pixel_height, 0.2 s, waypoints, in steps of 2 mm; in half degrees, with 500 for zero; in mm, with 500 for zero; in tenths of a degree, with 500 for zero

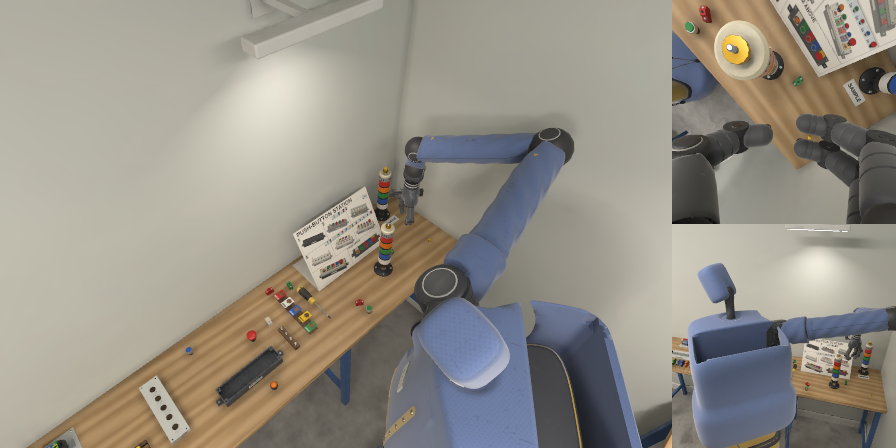R 274 1287 1183, -1 100 0, -3 0 100, 23, tips 0 -23 158, 15 22 160, -15 22 160. Base. Camera 2386, -1 75 66, 100 1 0

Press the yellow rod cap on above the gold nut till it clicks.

R413216534501500500499t500500500i500499500m500500500 B500500500
